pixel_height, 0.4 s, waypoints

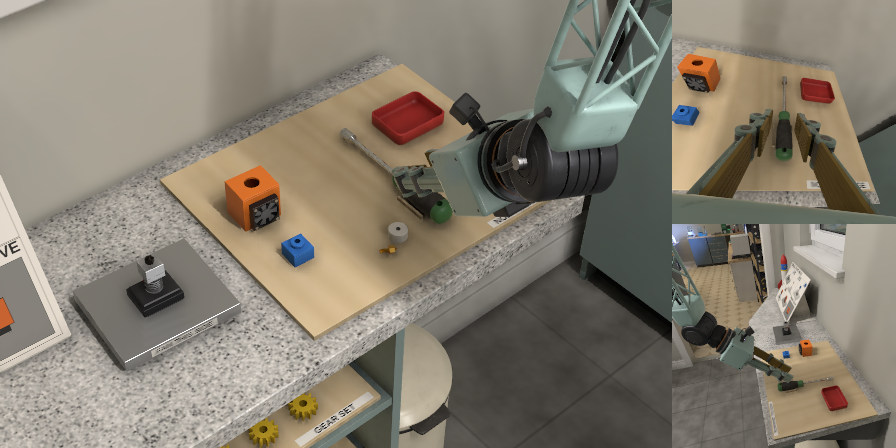R 107 965 1086, -34 65 68, 84 -10 53, 41. Base. Camera 1053, 0 70 72, 100 1 0

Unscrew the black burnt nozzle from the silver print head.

R393171103489547540476 B500499500
